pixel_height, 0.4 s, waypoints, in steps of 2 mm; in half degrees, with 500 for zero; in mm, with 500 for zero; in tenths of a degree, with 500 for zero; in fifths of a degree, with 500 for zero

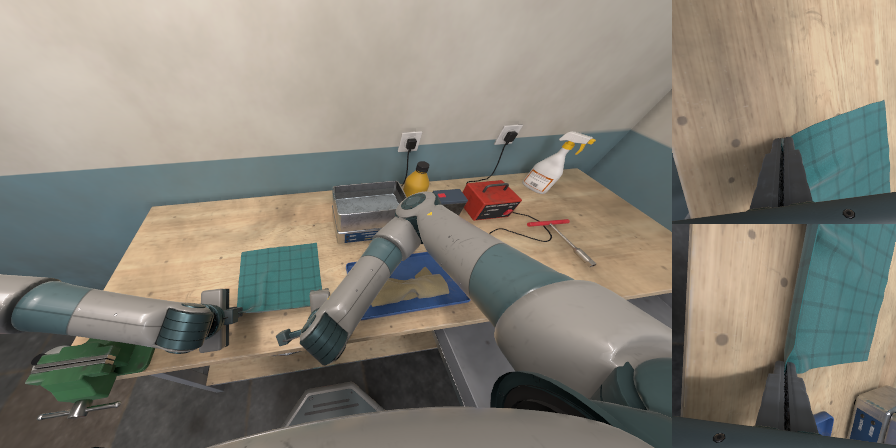R -43 660 266, -8 82 56, -12 -57 81, 2. L -288 661 243, -6 90 43, -12 -44 89, 2. Base. Head -8 48. Camera 1581, 0 75 67, 100 0 0

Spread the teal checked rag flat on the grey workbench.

R321304461500500500503 L235312460499500500498 B500500500
